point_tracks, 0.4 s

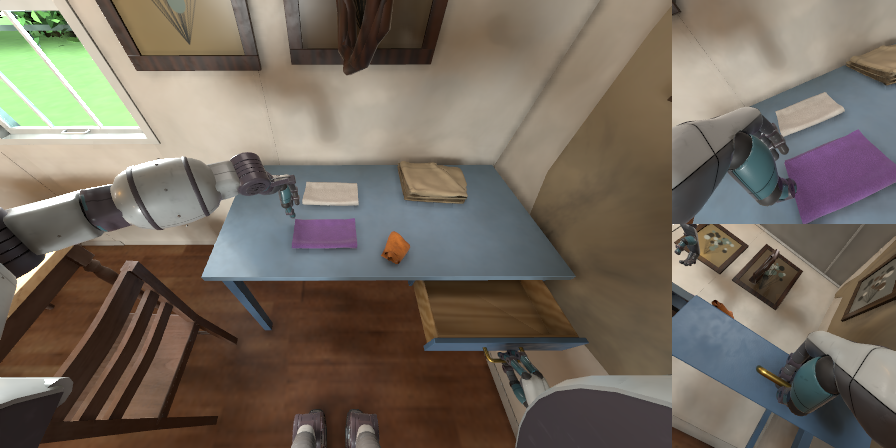R 548 438 725, 0 -25 97, 0 -97 -25, 0, tips 22 51 151, 31 67 153, 6 67 152. L -152 -60 795, 20 68 71, 2 72 -70, 44, tips 21 -26 153, 30 -90 155, 6 -90 155. Base. Head 0 50. Camera 1544, 0 -64 -77
0: (536.6, 395.4, 0.608)
1: (503.7, 361.0, 0.727)
2: (504.9, 356.0, 0.722)
3: (0.022, 0.051, 0.151)
4: (0.031, 0.067, 0.153)
5: (0.006, 0.067, 0.152)
10: (279.3, 178.5, 0.710)
11: (291.0, 212.3, 0.773)
12: (293.1, 200.3, 0.817)
13: (0.021, -0.026, 0.153)
14: (0.030, -0.090, 0.155)
15: (0.006, -0.090, 0.155)
base: (0.000, 0.000, 0.000)
head: (-0.001, 0.873)

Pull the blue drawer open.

0: (540.1, 401.9, 0.597)
1: (506.1, 365.9, 0.716)
2: (507.3, 360.8, 0.711)
3: (0.024, 0.072, 0.143)
4: (0.029, 0.054, 0.148)
5: (0.007, 0.063, 0.150)
10: (278.9, 178.5, 0.710)
11: (290.8, 212.4, 0.772)
12: (292.9, 200.3, 0.816)
14: (0.030, -0.090, 0.154)
head: (0.000, 0.873)
